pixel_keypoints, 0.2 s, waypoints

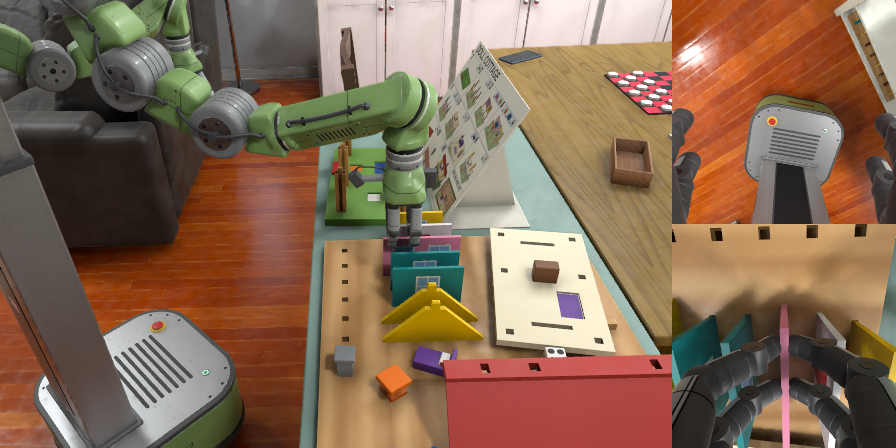R 117 24 972, 5 82 57, 1 -57 82, 0, tips 18 -7 147, 18 9 147, -18 9 147, -18 -8 146. L -381 -312 1445, 4 82 57, 82 30 -49, 126, tips 18 74 147, 18 -74 147, -18 -74 147, -18 74 147. Base. Camera 679, -4 -82 -57

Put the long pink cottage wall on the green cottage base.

R566416488565511489564501489t500519490i500474486m500475486r500522487 L346255500 B500500500
